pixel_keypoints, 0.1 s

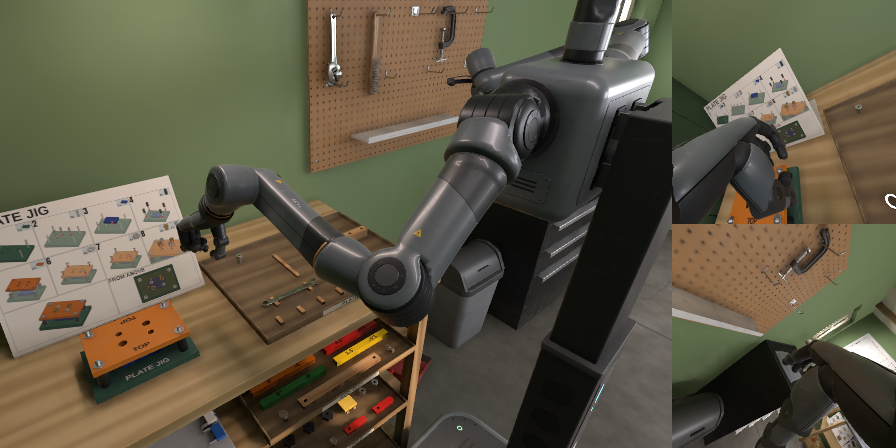R 481 -388 1379, 29 72 64, 28 -70 66, 96, tips 17 -13 122, 29 106 123, 6 107 125, -18 107 121. L -273 67 887, -3 88 48, 86 26 -43, 7, tips 17 -29 108, 25 -63 109, 6 -44 75, -13 -40 66. Base. Camera 687, 1 -87 -49

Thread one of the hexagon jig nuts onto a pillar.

R640274500t500500500i500500500m500500500r500500500 L388471530398546529391541529t500500500i500500500m500500500r500500500 B500500500
